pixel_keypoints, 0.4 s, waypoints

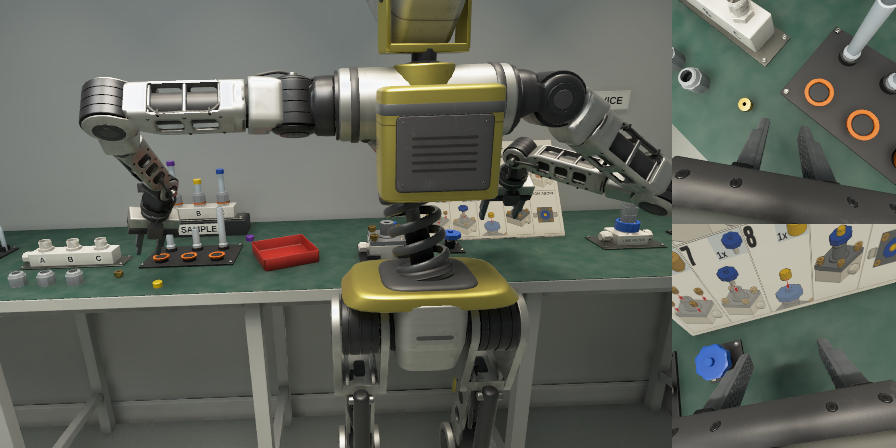R 435 -27 1193, 3 66 75, 100 -3 -2, 76. L -469 63 1118, -37 73 57, 86 3 52, 34. Base. Camera 451, -3 -95 -30

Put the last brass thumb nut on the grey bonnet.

L292495489296540497274549486 B500500500
